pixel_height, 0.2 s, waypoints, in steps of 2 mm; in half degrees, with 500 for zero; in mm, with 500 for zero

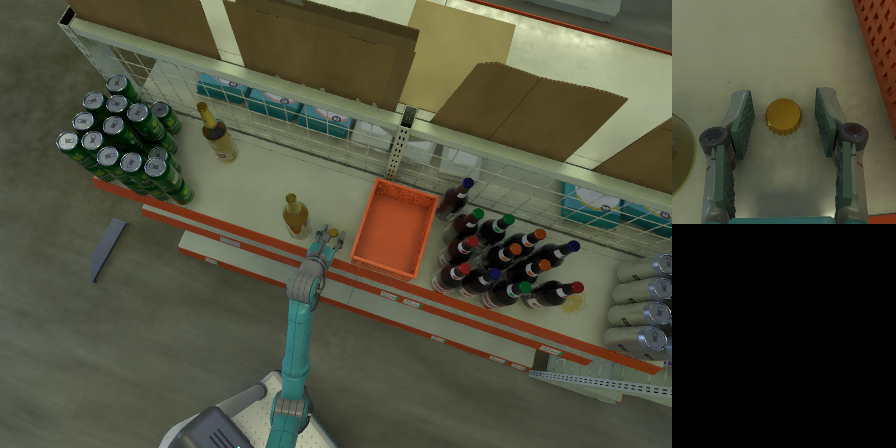R -6 1220 331, 33 53 78, 92 0 -39, 46. Camera 2171, 0 96 28, 100 0 0

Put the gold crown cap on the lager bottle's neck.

R332232475500500500460
